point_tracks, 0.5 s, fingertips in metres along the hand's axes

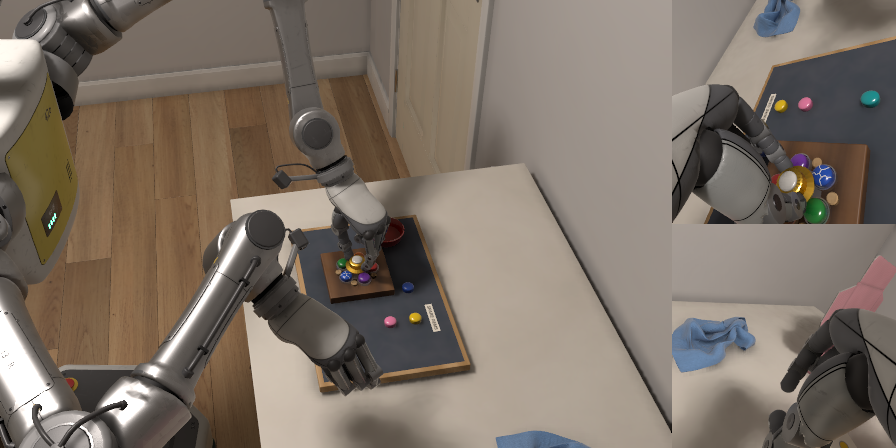R 30 207 1137, 37 72 59, 65 25 -72, 9, tips 17 32 122, 18 69 124, 7 47 80, -11 44 71. L 37 60 1442, 0 75 67, -75 -43 49, 11, tips 15 -31 134, 17 -68 135, 7 -48 68, -11 -47 60. Base. Camera 1082, -2 -74 -68
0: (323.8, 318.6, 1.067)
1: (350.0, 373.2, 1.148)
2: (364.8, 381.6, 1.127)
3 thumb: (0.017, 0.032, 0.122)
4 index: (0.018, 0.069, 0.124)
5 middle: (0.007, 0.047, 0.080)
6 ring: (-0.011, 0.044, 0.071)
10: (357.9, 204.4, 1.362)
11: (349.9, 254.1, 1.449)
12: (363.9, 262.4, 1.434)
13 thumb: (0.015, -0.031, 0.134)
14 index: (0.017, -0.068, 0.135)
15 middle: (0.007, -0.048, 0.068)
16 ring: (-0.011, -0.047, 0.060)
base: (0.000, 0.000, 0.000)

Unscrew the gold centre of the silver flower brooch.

0: (323.9, 318.9, 1.067)
1: (350.3, 373.5, 1.148)
2: (364.9, 381.9, 1.127)
3 thumb: (0.016, 0.032, 0.122)
4 index: (0.017, 0.069, 0.124)
5 middle: (0.006, 0.047, 0.080)
10: (356.0, 204.7, 1.362)
11: (350.0, 257.8, 1.444)
12: (361.8, 257.6, 1.444)
13 thumb: (0.017, -0.049, 0.129)
14 index: (0.020, -0.050, 0.129)
